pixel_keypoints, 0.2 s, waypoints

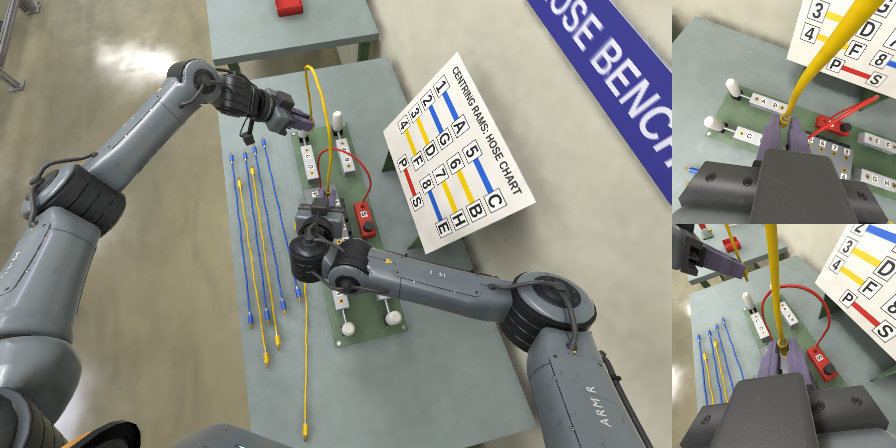R -20 -64 690, 13 -59 79, 99 9 -9, 14. L -76 -263 766, 66 0 75, 39 86 -34, 14. Base. Camera 933, 0 -36 -93

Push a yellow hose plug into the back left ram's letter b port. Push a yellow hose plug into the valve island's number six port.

R482507521487461517495462519 L433334519472358520469349514 B500500500
